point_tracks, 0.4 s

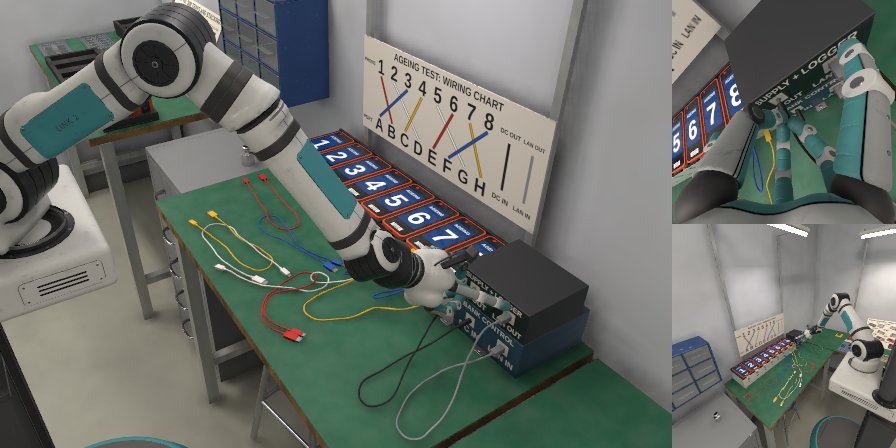R 221 119 1097, 67 28 69, -53 83 17, 5, tips 0 -7 143, 89 -29 145, 7 10 146, -8 9 146, -89 -29 145. Base. Camera 861, -1 -82 -57
0: (419.8, 274.2, 1.014)
1: (461.6, 283.7, 1.095)
2: (454.0, 294.8, 1.099)
3: (0.000, -0.007, 0.143)
4: (0.089, -0.029, 0.145)
5: (0.007, 0.010, 0.146)
6: (-0.008, 0.009, 0.146)
7: (-0.089, -0.029, 0.145)
base: (0.000, 0.000, 0.000)

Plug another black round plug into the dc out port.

0: (420.2, 275.1, 1.015)
1: (462.8, 283.1, 1.095)
2: (456.9, 292.2, 1.099)
3: (0.000, -0.008, 0.144)
4: (0.096, -0.031, 0.142)
5: (0.005, 0.007, 0.144)
6: (-0.005, 0.006, 0.144)
7: (-0.097, -0.032, 0.141)
